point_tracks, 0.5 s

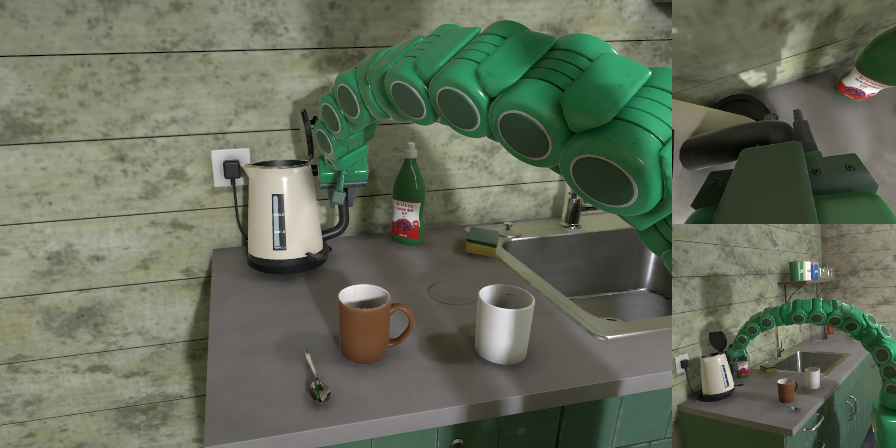R 11 -52 1088, -2 53 85, 100 -6 6, 27. Camera 466, -2 -94 -35
0: (341.9, 163.0, 0.986)
1: (329.2, 199.1, 1.087)
2: (351.4, 197.7, 1.090)

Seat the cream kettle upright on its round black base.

0: (344.1, 163.3, 0.988)
1: (335.4, 198.4, 1.089)
2: (344.7, 198.0, 1.091)
